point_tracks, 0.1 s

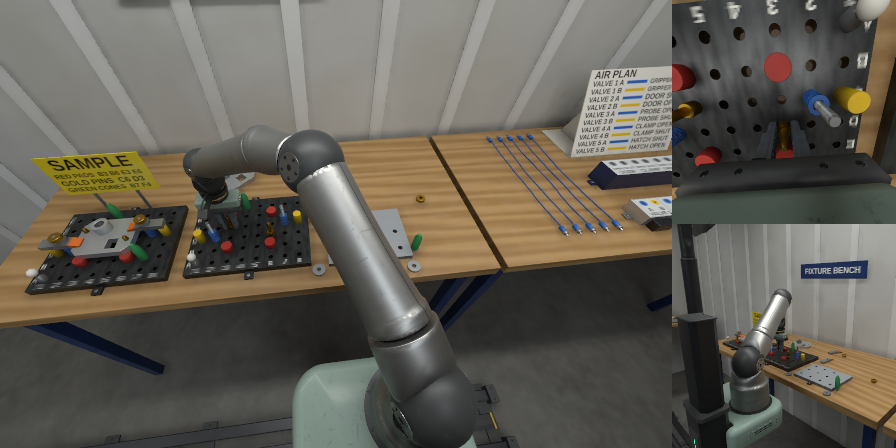R -316 1 809, 0 63 78, -99 9 -7, 19. Base. Camera 666, 0 -63 -78
0: (215.6, 194.9, 0.716)
1: (236.1, 222.7, 0.811)
2: (222.9, 223.9, 0.808)
base: (0.000, 0.000, 0.000)

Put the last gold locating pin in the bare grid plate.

0: (215.7, 195.1, 0.717)
1: (237.8, 222.7, 0.812)
2: (221.3, 224.2, 0.808)
